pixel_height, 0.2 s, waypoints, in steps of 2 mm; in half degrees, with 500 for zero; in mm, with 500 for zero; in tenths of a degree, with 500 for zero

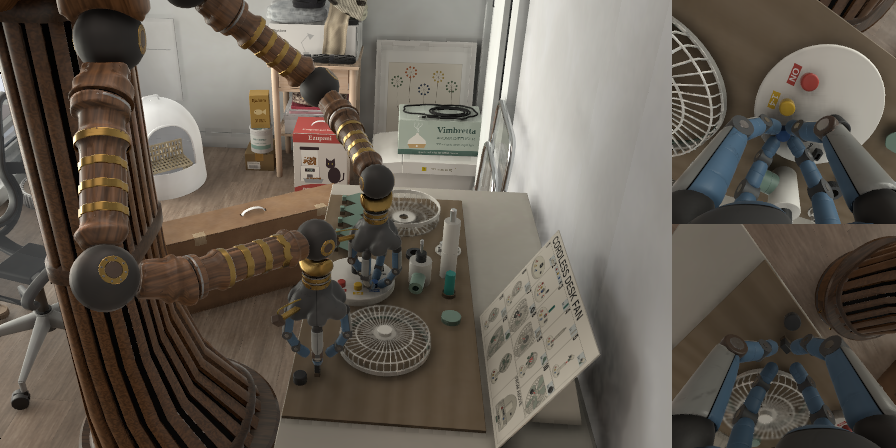R -42 1022 1168, -1 100 0, -2 0 100, 32, tips 0 -26 179, 26 0 179, 0 26 179, -26 0 179. L 94 1053 1470, 0 100 0, -92 0 39, 19, tips 0 17 179, 19 0 178, 1 -21 179, -19 1 178. Base. Camera 1886, 0 52 86, 100 0 0

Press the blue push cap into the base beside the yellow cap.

R317349431500500500499t500500500i500500500m500500500r500500499 L373278418500500500502t500502499i501500499m500499499r499500499 B500500500
